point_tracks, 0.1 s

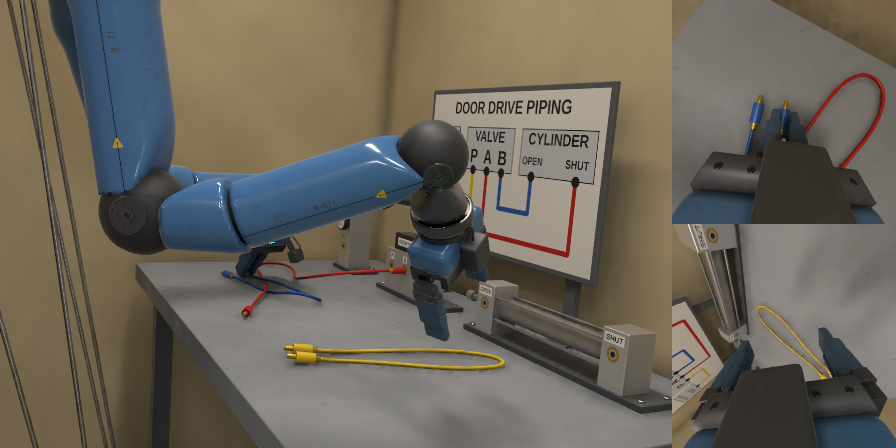R 151 94 881, 23 74 64, -56 63 -53, 94. L -195 95 1536, -47 70 55, 74 -3 67, 13. Base. Camera 321, 7 -99 -13
0: (444.0, 227.8, 0.804)
1: (477.2, 267.8, 0.911)
2: (434.0, 331.3, 0.850)
10: (268.1, 228.7, 1.470)
11: (251.5, 266.5, 1.547)
12: (238.7, 267.6, 1.524)
base: (0.000, 0.000, 0.000)

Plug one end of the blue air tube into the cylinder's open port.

0: (444.1, 227.8, 0.804)
1: (477.2, 267.9, 0.911)
2: (434.1, 331.4, 0.850)
10: (268.0, 223.6, 1.468)
11: (249.6, 261.9, 1.542)
12: (241.8, 262.5, 1.529)
